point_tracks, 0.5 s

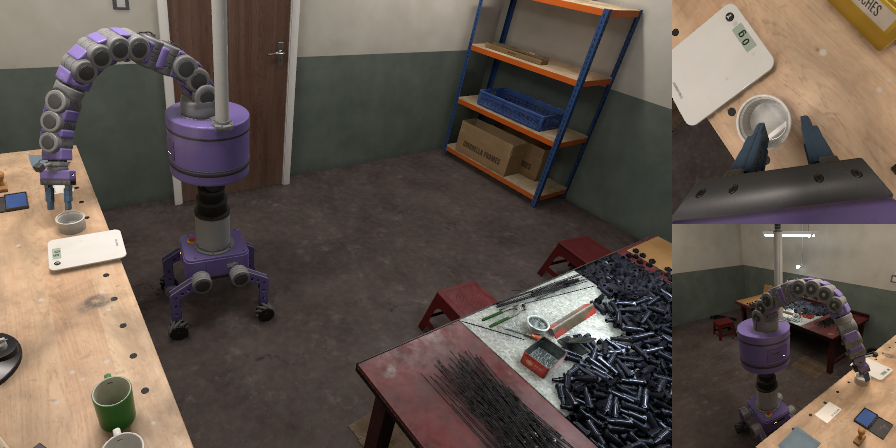R -944 -60 1622, -2 99 12, -100 -1 -8, 46. Base. Camera 1241, 10 -84 -53
0: (56.9, 170.0, 1.608)
1: (68.7, 205.5, 1.624)
2: (48.5, 205.2, 1.619)
base: (0.000, 0.000, 0.000)

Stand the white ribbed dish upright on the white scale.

0: (56.5, 177.2, 1.612)
1: (67.8, 212.5, 1.628)
2: (48.6, 212.3, 1.623)
